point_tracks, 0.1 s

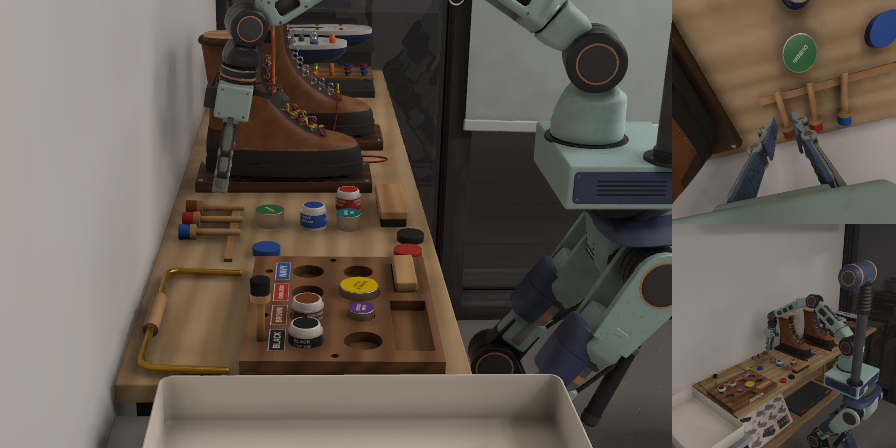R -205 -83 1892, -19 92 35, 3 36 -93, 26. Base. Camera 687, 1 -93 -37
0: (231.0, 113.1, 1.850)
1: (221.7, 172.8, 1.914)
2: (219.9, 181.1, 1.871)
base: (0.000, 0.000, 0.000)

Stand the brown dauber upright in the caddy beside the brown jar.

0: (231.1, 115.4, 1.851)
1: (221.7, 174.8, 1.915)
2: (219.9, 183.2, 1.872)
